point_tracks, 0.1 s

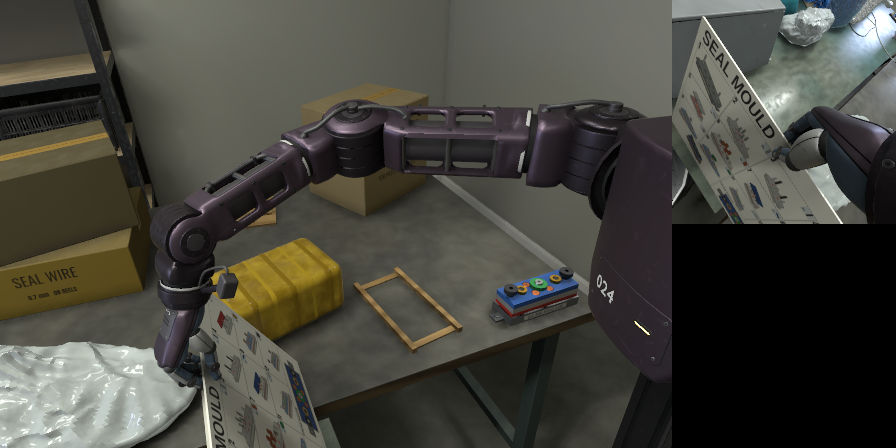R -164 201 635, 43 69 59, -68 67 -28, 0, tips 15 38 103, 17 48 106, 4 44 104, -11 41 102, -24 42 92. Base. Camera 741, -7 -85 -52
0: (152.3, 323.1, 0.565)
1: (217.2, 368.2, 0.638)
2: (205.8, 379.6, 0.632)
3: (0.015, 0.038, 0.103)
4: (0.017, 0.048, 0.106)
5: (0.004, 0.044, 0.104)
6: (-0.011, 0.041, 0.102)
7: (-0.024, 0.042, 0.092)
base: (0.000, 0.000, 0.000)

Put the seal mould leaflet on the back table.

0: (169.1, 312.3, 0.565)
1: (227.5, 361.3, 0.639)
2: (215.8, 372.2, 0.633)
3: (0.020, 0.075, 0.074)
4: (0.016, 0.019, 0.089)
5: (0.004, 0.032, 0.097)
6: (-0.010, 0.041, 0.102)
